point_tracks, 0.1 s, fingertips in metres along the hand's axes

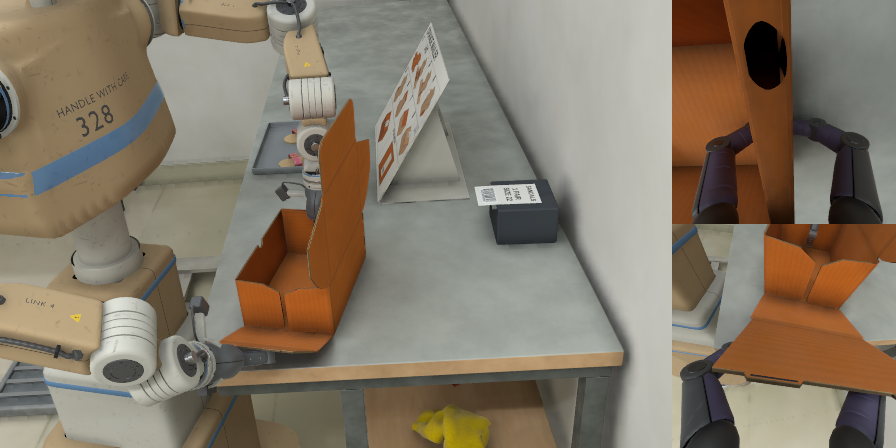R -141 196 1061, 25 11 96, 96 -10 -24, 45, tips 0 -31 130, 0 31 130. L -16 56 1361, 8 87 48, 26 -48 84, 4, tips 0 12 130, 0 -9 129. Base. Camera 726, -8 -86 -49
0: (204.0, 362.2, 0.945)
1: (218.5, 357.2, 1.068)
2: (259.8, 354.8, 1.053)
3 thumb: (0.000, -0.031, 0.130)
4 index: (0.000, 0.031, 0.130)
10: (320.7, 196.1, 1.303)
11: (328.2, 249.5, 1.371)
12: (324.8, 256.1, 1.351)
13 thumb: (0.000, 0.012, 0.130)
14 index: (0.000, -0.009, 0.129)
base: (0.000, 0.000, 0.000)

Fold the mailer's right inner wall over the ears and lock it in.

0: (207.4, 339.1, 0.947)
1: (223.1, 341.4, 1.069)
2: (261.9, 326.0, 1.055)
10: (320.0, 200.3, 1.307)
11: (327.0, 253.9, 1.373)
12: (324.1, 259.4, 1.357)
13 thumb: (0.000, 0.003, 0.125)
14 index: (0.000, 0.000, 0.124)
